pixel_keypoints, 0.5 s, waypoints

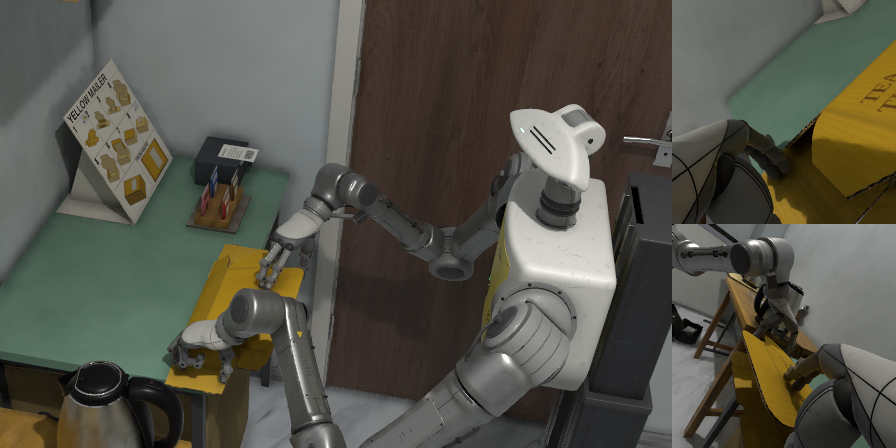R -105 116 2020, -25 91 33, -63 10 -77, 104, tips 9 -10 133, 26 116 134, 7 113 135, -11 43 71. L -256 280 1855, -9 80 59, 93 28 -24, 67, tips 12 -7 133, 26 -90 135, 7 -91 135, -11 -43 70. Base. Camera 1347, 8 -81 -58

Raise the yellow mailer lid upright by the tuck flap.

R464456482470530483432543481t500500500i500497501m500500500r500500500 L369653504390732504347710504t500498500i500497500m500498500r500500499 B500500500
